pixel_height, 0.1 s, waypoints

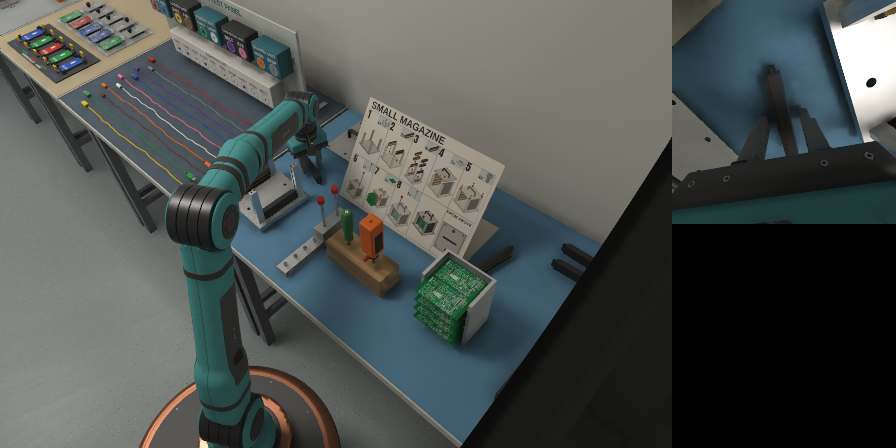R -171 1119 1192, 0 100 -1, -89 0 -46, 41. Base. Camera 1142, -6 76 65, 100 8 0

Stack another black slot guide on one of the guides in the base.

R310165023500500500460 B499500500
